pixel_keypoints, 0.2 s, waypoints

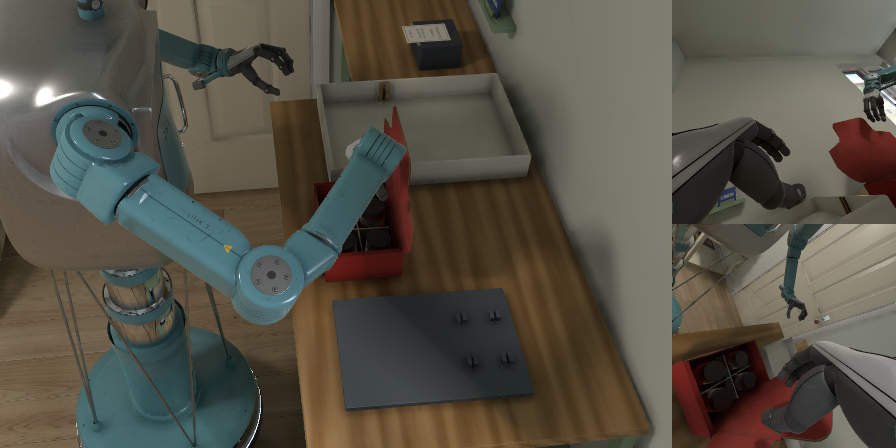R 70 -74 1456, 31 51 80, -40 -70 59, 46, tips 15 17 125, 21 77 125, 4 77 125. L -125 -323 1806, 76 64 -12, -44 65 62, 45, tips 16 -18 124, 21 -77 125, 4 -79 125. Base. Camera 2049, 1 -68 -73

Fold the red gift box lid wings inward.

R520399493548472493530434495t500500500i500500500m500500500 L425236483456304486464285485t500493499i500505499m500503499 B500500500
